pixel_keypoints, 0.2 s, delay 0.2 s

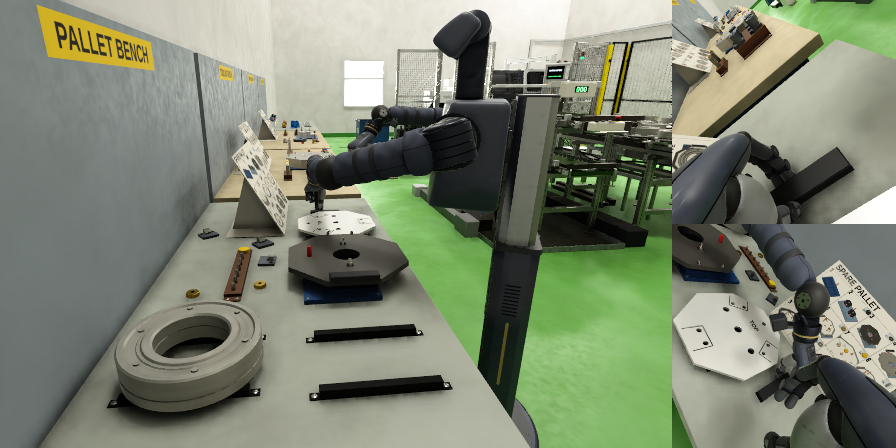R 94 -215 1530, 0 95 32, -83 18 -53, 33, tips 15 23 124, 23 71 126, 6 71 125, -10 40 66, -22 40 60. L -63 -52 1537, 0 95 32, 11 32 -94, 20, tips 15 -30 124, 23 -64 126, 6 -64 125, -10 -40 59, -21 -40 53. Base. Camera 463, 0 -95 -32

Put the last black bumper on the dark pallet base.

R524368500530414502517416498t500500500m500499500r500500500l500500499 L482416479483465484482461475t504468486i498520492m499518492r500499498l500499498 B500500500
